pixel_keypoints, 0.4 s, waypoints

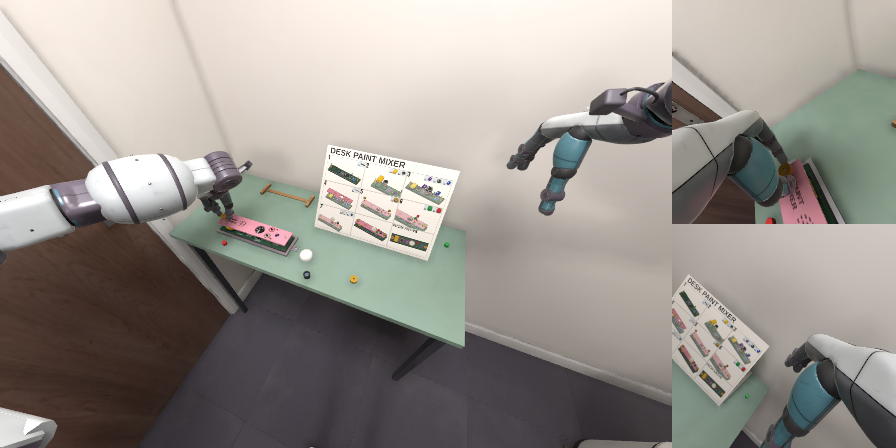R 393 -85 451, 0 67 74, 16 -73 67, 119, tips 21 -14 152, 30 130 154, 6 130 155. L -410 -35 815, 1 69 73, 93 26 -25, 10, tips 23 -38 152, 24 -80 154, 9 -56 87. Base. Head 9 48. Camera 645, 0 -67 -74

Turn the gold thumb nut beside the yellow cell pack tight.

R741346498709470499680407499 L374445500390486501385483498t497488498i502513497m500500499 B500500500 E500500
